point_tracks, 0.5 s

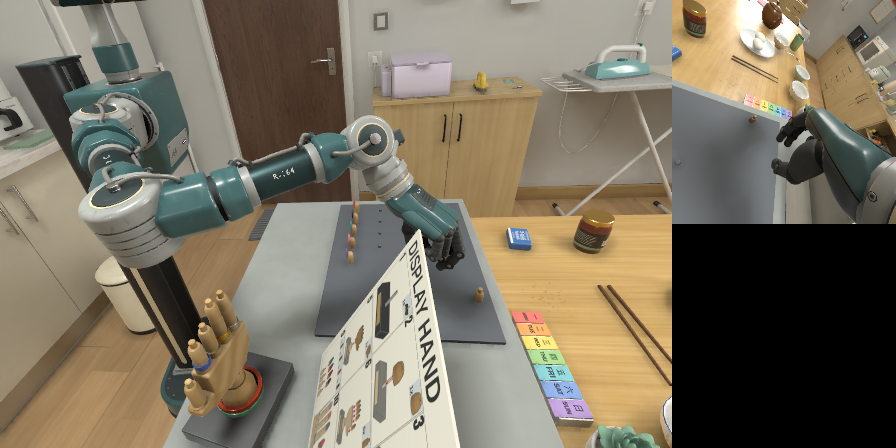R 157 56 573, 8 83 56, 90 18 -39, 26, tips 15 26 124, 24 67 125, 6 68 125, -10 40 66, -21 39 60. Base. Camera 513, -9 -83 -55
0: (434.0, 193.8, 0.506)
1: (414.5, 253.3, 0.582)
2: (442.2, 259.1, 0.564)
3: (0.015, 0.026, 0.124)
4: (0.024, 0.067, 0.125)
5: (0.006, 0.068, 0.125)
6: (-0.010, 0.040, 0.066)
7: (-0.021, 0.039, 0.060)
base: (0.000, 0.000, 0.000)

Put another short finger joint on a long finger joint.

0: (490.4, 212.2, 0.544)
1: (465.8, 266.1, 0.619)
2: (493.5, 272.2, 0.600)
4: (0.024, 0.068, 0.125)
